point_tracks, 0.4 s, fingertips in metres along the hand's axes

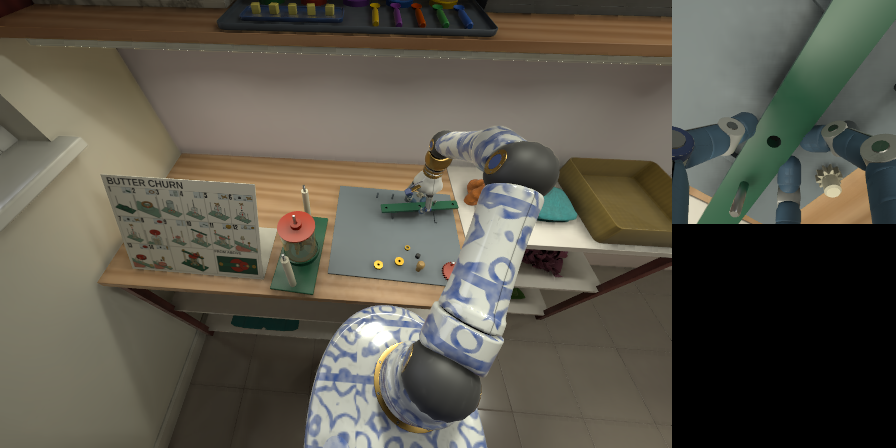R 295 -71 895, 0 58 81, -8 -81 58, 29, tips 0 -29 146, 14 13 143, -14 13 143. Base. Camera 737, 0 -58 -81
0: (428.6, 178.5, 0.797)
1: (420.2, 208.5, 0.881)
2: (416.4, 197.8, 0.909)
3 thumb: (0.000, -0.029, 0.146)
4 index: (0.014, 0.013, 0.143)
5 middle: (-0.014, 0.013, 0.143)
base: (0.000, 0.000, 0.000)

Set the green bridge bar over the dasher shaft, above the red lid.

0: (426.4, 177.9, 0.789)
1: (417.6, 206.6, 0.877)
2: (414.9, 199.2, 0.896)
3 thumb: (0.000, -0.010, 0.139)
4 index: (0.004, 0.002, 0.136)
5 middle: (-0.004, 0.002, 0.136)
